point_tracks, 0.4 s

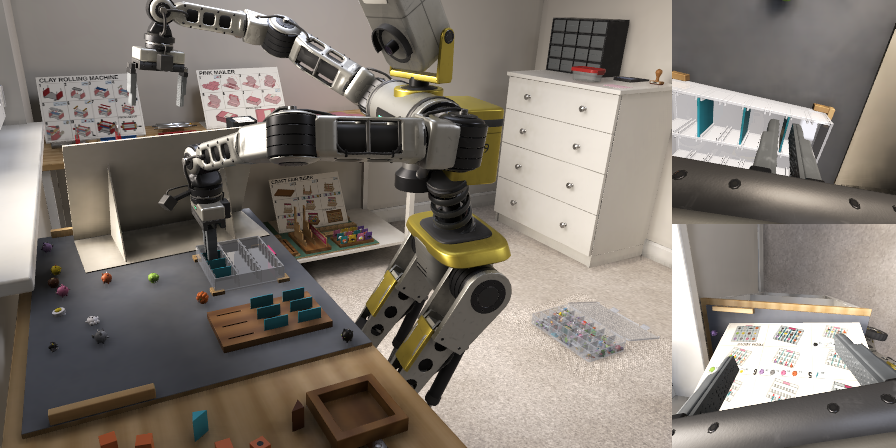R -434 -299 1368, -15 93 34, 75 -11 65, 110. L -269 61 1215, 0 93 37, -42 -34 84, 13. Base. Camera 551, 1 -93 -37
0: (158.1, 48.4, 1.328)
1: (129.4, 98.8, 1.325)
2: (180.8, 100.3, 1.410)
10: (205.7, 198.6, 1.171)
11: (208.4, 248.3, 1.229)
12: (212.1, 254.2, 1.201)
base: (0.000, 0.000, 0.000)

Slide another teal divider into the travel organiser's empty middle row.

0: (158.1, 48.3, 1.328)
1: (129.4, 98.8, 1.325)
2: (180.8, 100.3, 1.410)
10: (205.3, 192.1, 1.164)
11: (208.0, 242.4, 1.223)
12: (211.7, 248.2, 1.195)
